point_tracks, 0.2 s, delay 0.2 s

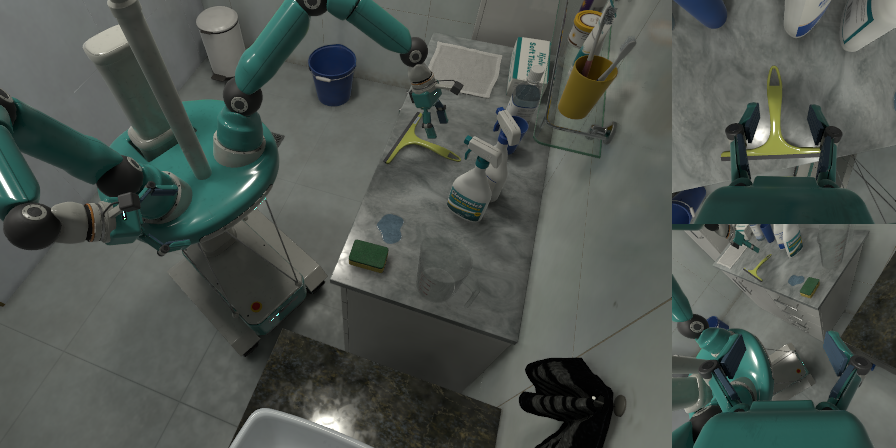R -288 -13 816, 73 -7 68, 29 93 -22, 96. L 294 -281 1261, 40 70 59, -56 70 -45, 62. Camera 1044, -4 -53 -85
0: (112.3, 220.3, 0.735)
1: (174.7, 187.6, 0.829)
2: (188.1, 244.9, 0.804)
10: (425.0, 89.6, 1.190)
11: (430.0, 134.8, 1.242)
12: (443.0, 117.8, 1.279)

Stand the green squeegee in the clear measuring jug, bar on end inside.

0: (112.3, 220.2, 0.735)
1: (174.7, 187.5, 0.829)
2: (188.2, 244.9, 0.804)
10: (432.2, 98.6, 1.211)
11: (437.5, 141.8, 1.268)
12: (448.9, 123.8, 1.304)
